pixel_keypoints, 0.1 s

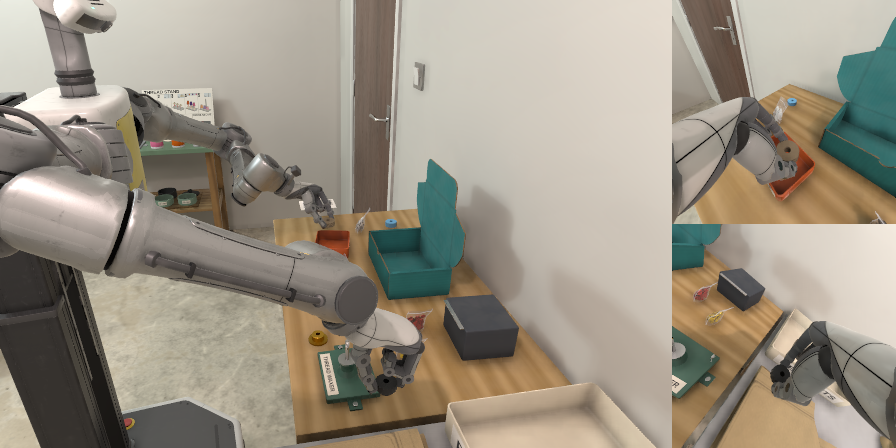R 73 229 655, 0 90 43, 98 -10 19, 14, tips 15 30 134, 16 72 135, 7 49 68, -11 46 60. L -26 -12 1272, 52 84 14, -41 39 -83, 19, tips 14 -26 134, 17 -75 135, 7 -48 68, -11 -46 61. Base. Camera 636, -1 -91 -42

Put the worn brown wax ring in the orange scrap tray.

R553632500543734502556730498t499514496i502487496m500499501r500499500 L467434518488489526491484516t501489498i501511498m500500500r500500500 B500500500
